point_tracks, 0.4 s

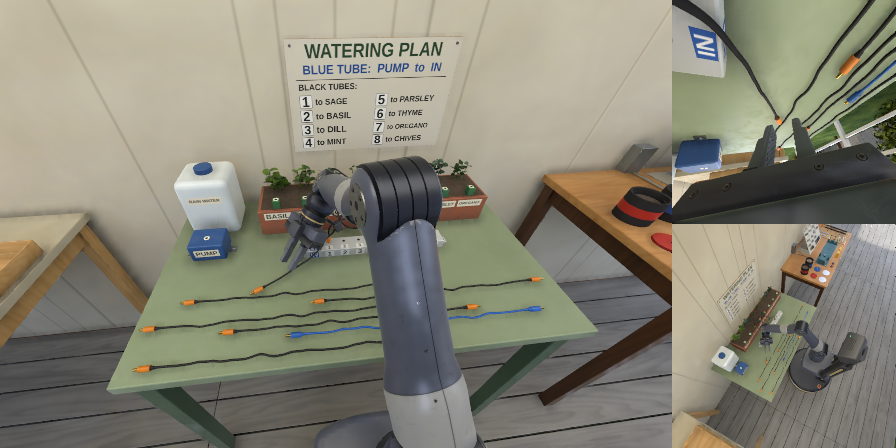R -123 98 701, -49 85 19, 65 50 -58, 25. Base. Head -6 41. Camera 609, 0 -75 -66
0: (309.3, 221.4, 0.678)
1: (283.3, 255.6, 0.714)
2: (292.7, 265.6, 0.687)
base: (0.000, 0.000, 0.000)
head: (-0.099, 0.720)

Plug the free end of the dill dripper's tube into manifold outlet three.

0: (300.8, 230.3, 0.690)
1: (271.7, 261.1, 0.722)
2: (279.3, 271.9, 0.694)
